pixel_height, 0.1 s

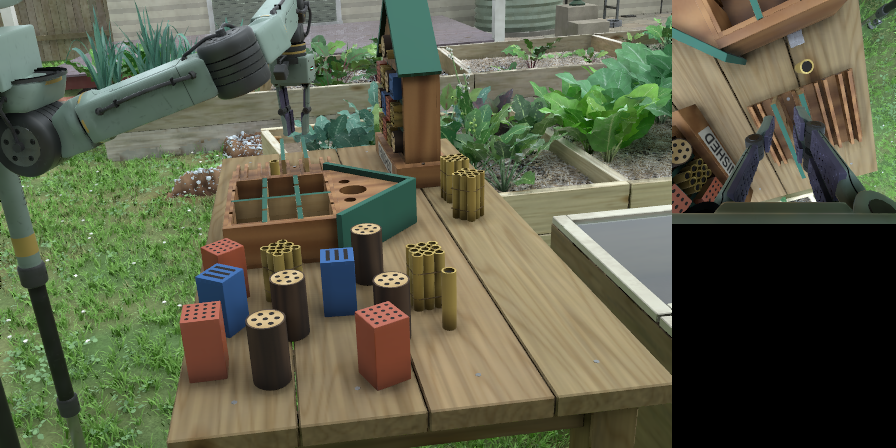R -108 358 1477, -1 100 -1, -96 -1 26, 24. Base. Camera 505, -3 37 93, 100 7 0

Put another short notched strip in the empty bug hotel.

R299121146501481499500
